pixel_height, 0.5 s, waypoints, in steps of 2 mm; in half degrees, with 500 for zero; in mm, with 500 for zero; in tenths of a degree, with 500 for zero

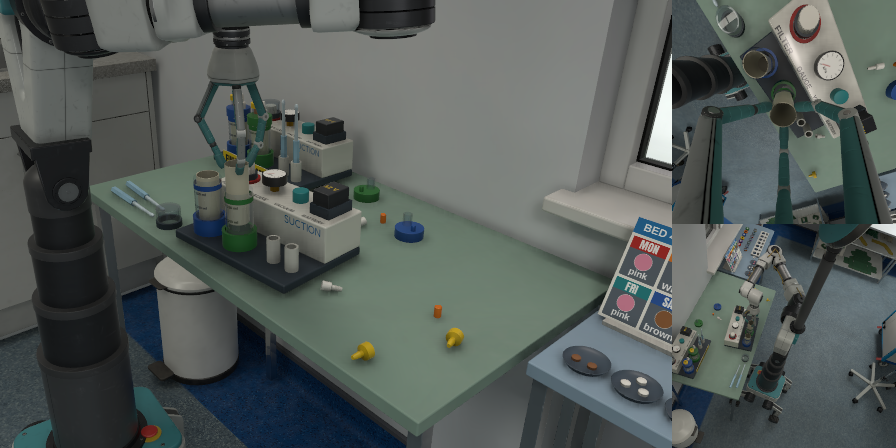R -160 414 1084, 1 100 -1, 97 -1 -24, 36, tips 0 -26 199, 21 12 199, -20 12 199. Base. Camera 1394, 1 44 90, 100 -3 0

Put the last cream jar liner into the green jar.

R237183472500500500485t500507499i489495497m511494496 B500500500
